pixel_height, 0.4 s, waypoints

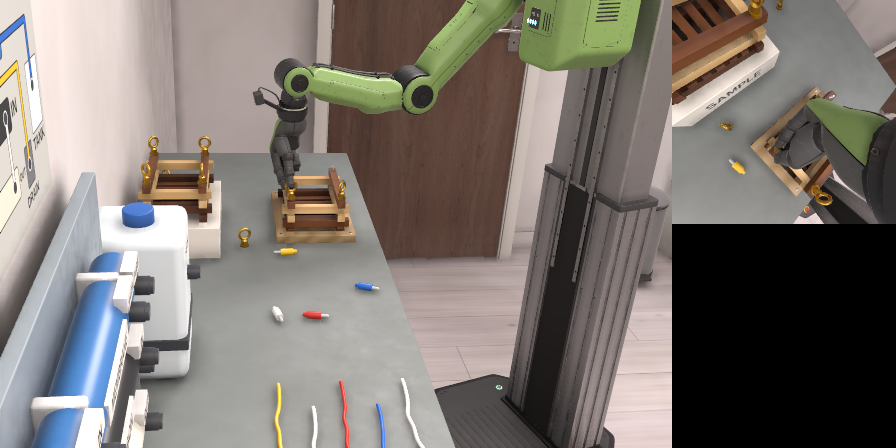R -73 659 1567, 21 83 -52, -31 56 76, 6, tips 15 35 125, 22 54 126, 3 57 128, -10 40 66. Base. Camera 784, 2 43 90, 100 -5 0

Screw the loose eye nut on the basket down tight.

R289181124496597501494t500519494i499492497m501491496r500500500
